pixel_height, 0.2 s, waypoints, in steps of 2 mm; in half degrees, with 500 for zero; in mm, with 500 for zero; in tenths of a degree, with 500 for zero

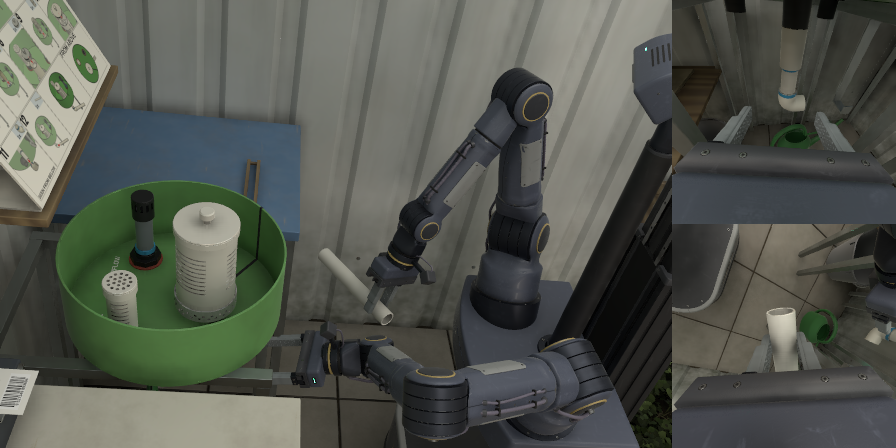R 228 1061 1043, -26 95 -20, -78 -32 -54, 31. L 6 1092 896, -94 31 13, 14 1 99, 84. Base. Camera 1749, 8 63 77, 99 -13 0

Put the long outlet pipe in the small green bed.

R363342326480482521487 L298352367501511490500 B500500500
